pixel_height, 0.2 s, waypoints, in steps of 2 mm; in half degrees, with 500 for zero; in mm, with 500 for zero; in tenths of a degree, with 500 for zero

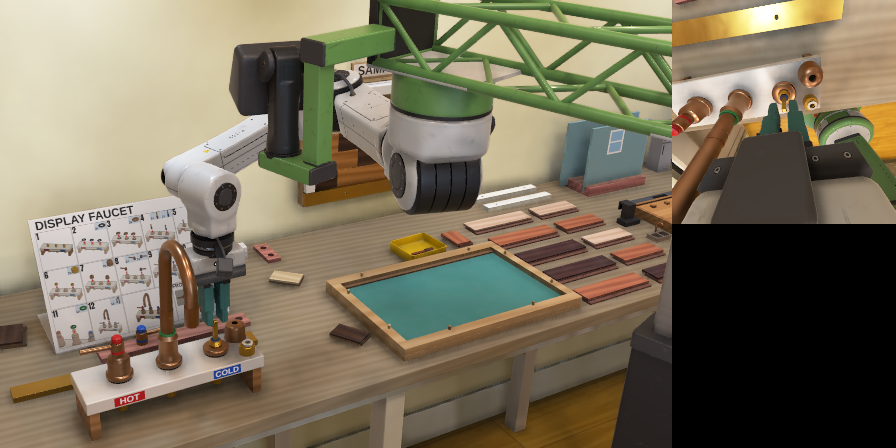R -180 731 1235, 0 100 0, 86 0 51, 15. Base. Camera 1670, 1 41 91, 100 -3 0

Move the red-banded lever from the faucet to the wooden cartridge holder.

R211295485501501500524 B500500500
